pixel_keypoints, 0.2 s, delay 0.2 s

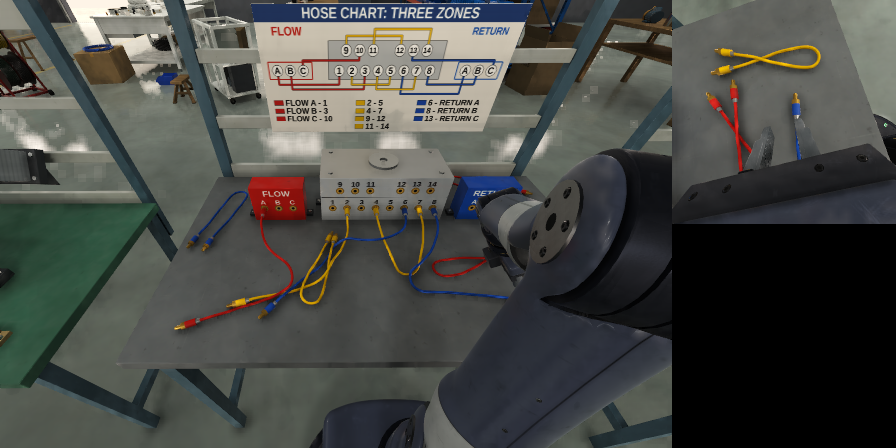R 404 115 611, 50 62 61, 4 69 -73, 32. Base. Head 0 44. Camera 585, 0 -72 -69

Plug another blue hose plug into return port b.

R671539500674571493684600493 B500500500 E499500
